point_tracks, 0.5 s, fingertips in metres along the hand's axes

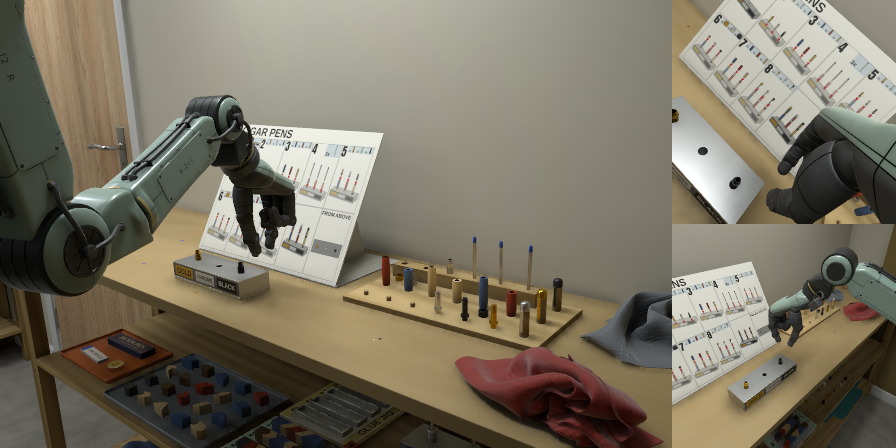R -129 33 1140, 4 96 26, 50 -24 83, 10, tips 20 35 149, 21 77 150, 8 52 87, -14 49 79. Camera 414, -4 -97 -26
0: (257.1, 174.9, 1.109)
1: (256.9, 244.0, 1.128)
2: (266.9, 239.4, 1.153)
3 thumb: (0.020, 0.035, 0.149)
4 index: (0.021, 0.077, 0.150)
5 middle: (0.008, 0.052, 0.087)
6 ring: (-0.014, 0.049, 0.079)

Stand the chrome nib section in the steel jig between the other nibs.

0: (323.6, 172.2, 1.084)
1: (323.7, 242.9, 1.104)
2: (330.4, 237.8, 1.130)
4 index: (0.020, 0.076, 0.150)
5 middle: (0.008, 0.053, 0.090)
6 ring: (-0.014, 0.048, 0.080)
